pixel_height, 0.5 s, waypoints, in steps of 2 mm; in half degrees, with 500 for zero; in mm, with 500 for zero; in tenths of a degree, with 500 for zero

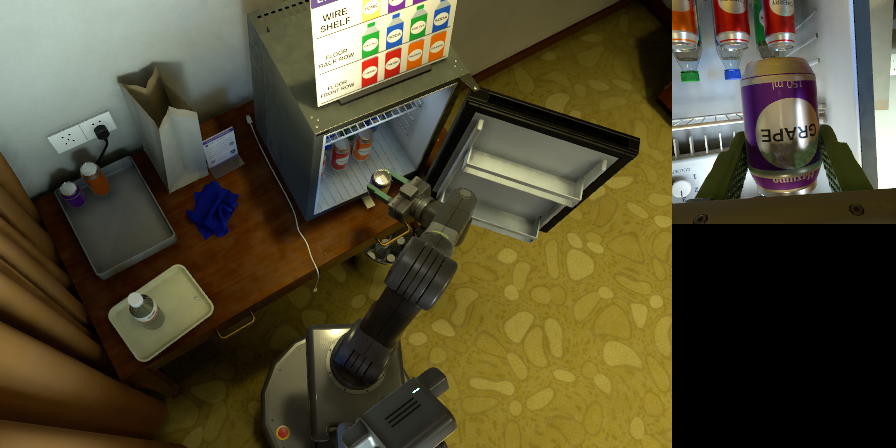R 222 1279 652, -71 27 65, -68 0 -73, 52. Base. Camera 2343, 8 92 38, 100 -9 0

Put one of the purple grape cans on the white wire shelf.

R377149568499515499494 B500500500
